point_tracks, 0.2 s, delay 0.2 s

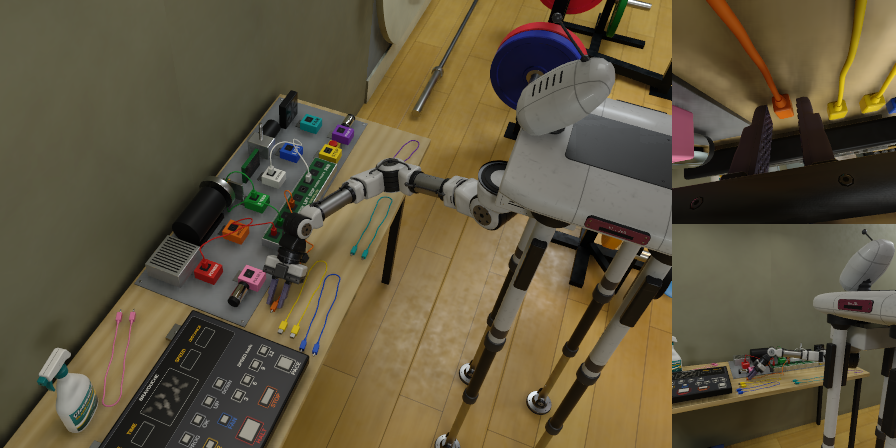R -170 218 1861, -29 95 9, 93 31 -22, 23. Base. Camera 2415, 4 -66 -75
0: (286.6, 260.4, 1.850)
1: (267.5, 298.4, 1.865)
2: (281.3, 303.5, 1.856)
base: (0.000, 0.000, 0.000)

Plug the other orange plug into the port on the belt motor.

0: (286.7, 260.2, 1.850)
1: (271.3, 299.6, 1.863)
2: (277.7, 302.0, 1.858)
